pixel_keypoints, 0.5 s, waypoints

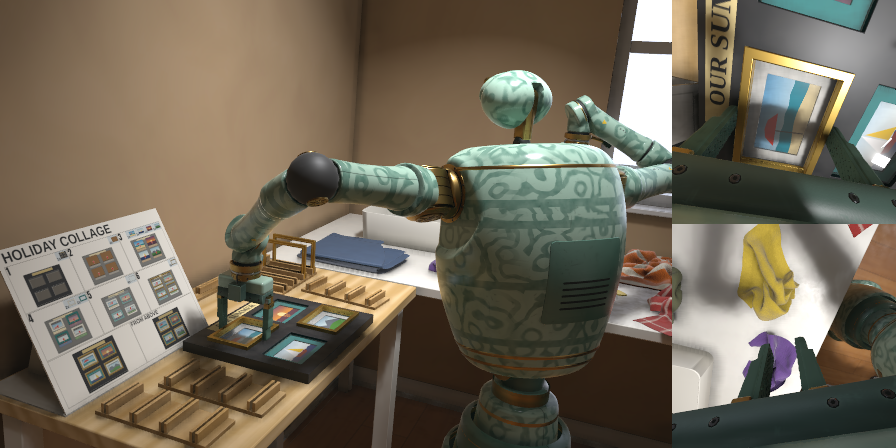R 652 -100 1801, -6 97 23, 11 24 -97, 26. L -199 227 1403, -6 97 23, 92 15 -37, 98. Base. Camera 605, 6 -97 -24

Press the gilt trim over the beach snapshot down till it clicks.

R737381500727443500734447500 L410574499430661500387645498 B500500500
